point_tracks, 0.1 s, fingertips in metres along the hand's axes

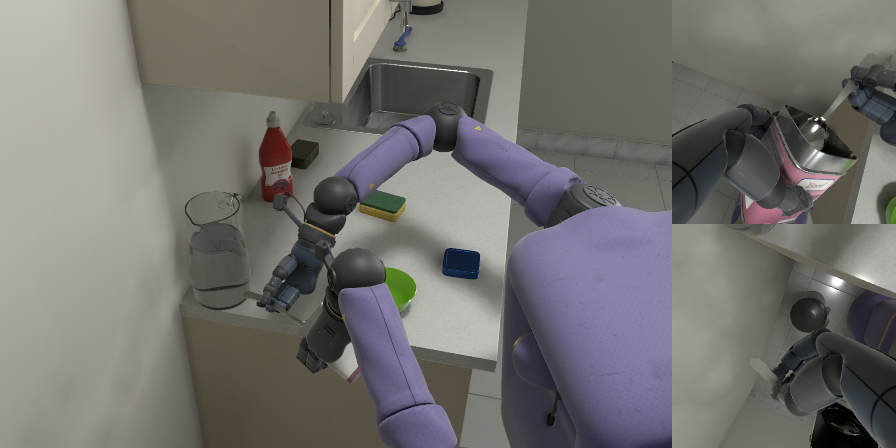R -111 124 1123, -58 57 -58, 6 74 67, 0, tips 17 35 104, 26 46 105, 7 46 105. L 1 173 1062, 28 25 93, 65 -76 0, 67, tips 16 0 106, 26 -83 106, 7 -83 106. Camera 929, 0 -81 -58
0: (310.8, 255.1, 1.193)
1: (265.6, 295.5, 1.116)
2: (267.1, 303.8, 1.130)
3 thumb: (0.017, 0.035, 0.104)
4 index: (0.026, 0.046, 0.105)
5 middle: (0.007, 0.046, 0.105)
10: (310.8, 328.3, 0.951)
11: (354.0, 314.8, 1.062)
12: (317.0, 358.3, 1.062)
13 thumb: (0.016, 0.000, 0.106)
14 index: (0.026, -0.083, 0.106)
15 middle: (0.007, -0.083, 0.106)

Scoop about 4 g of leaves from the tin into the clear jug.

0: (315.9, 258.7, 1.191)
1: (271.1, 299.7, 1.114)
2: (272.7, 307.9, 1.128)
3 thumb: (0.018, 0.054, 0.095)
4 index: (0.026, 0.033, 0.098)
5 middle: (0.007, 0.032, 0.095)
10: (310.8, 327.9, 0.950)
11: (351.0, 318.1, 1.062)
12: (320.0, 354.4, 1.061)
13 thumb: (0.019, -0.034, 0.103)
14 index: (0.026, -0.056, 0.103)
15 middle: (0.007, -0.068, 0.106)
